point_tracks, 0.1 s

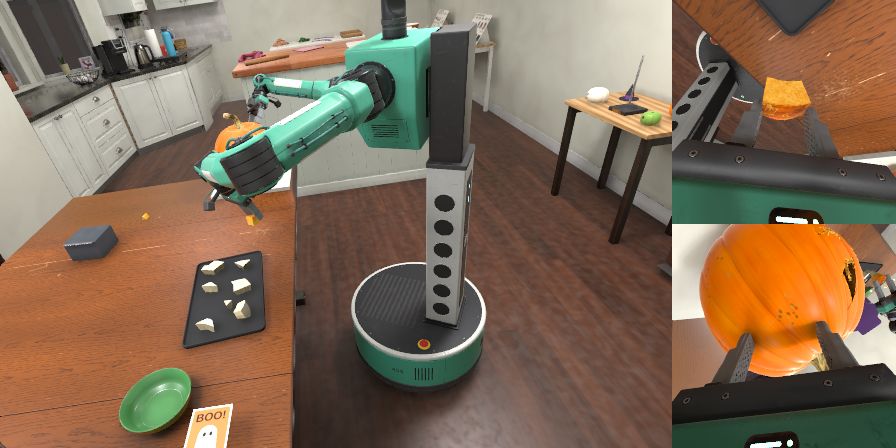R -367 -446 1685, -12 96 -26, 63 -13 -77, 70. L -259 -32 1194, 42 61 67, -72 -23 66, 45. Base. Camera 1489, -12 -84 -54
0: (257.8, 100.1, 1.717)
1: (248.5, 126.7, 1.720)
2: (257.8, 120.0, 1.651)
10: (230.2, 187.3, 1.114)
11: (247.4, 210.8, 1.215)
12: (259.2, 215.1, 1.172)
base: (0.000, 0.000, 0.000)

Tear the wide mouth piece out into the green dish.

0: (257.6, 100.8, 1.716)
1: (248.3, 127.5, 1.718)
2: (257.7, 120.6, 1.649)
10: (220.1, 197.6, 1.064)
11: (239.6, 222.3, 1.162)
12: (252.1, 225.0, 1.122)
